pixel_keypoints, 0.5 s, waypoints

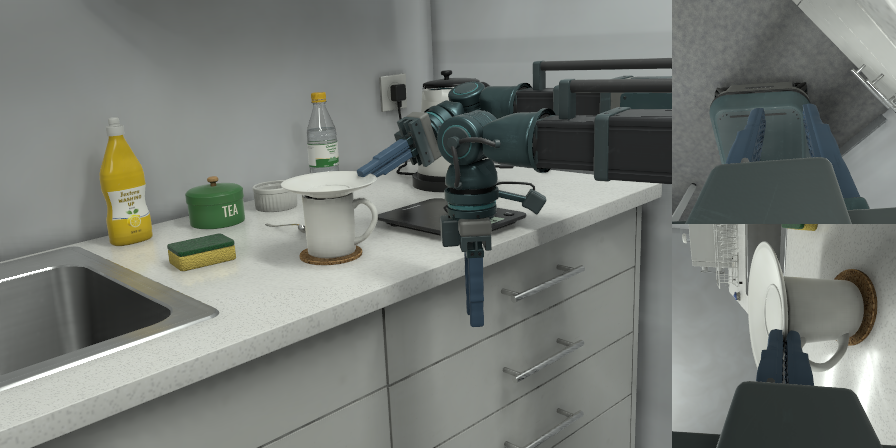R 49 -79 1205, -76 52 -40, 35 84 42, 2. L 189 119 1030, 8 96 26, 6 -26 96, 32. Camera 1267, -8 -96 -26

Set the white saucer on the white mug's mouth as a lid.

R583371500523399493536449507 L634502501635618501639639501
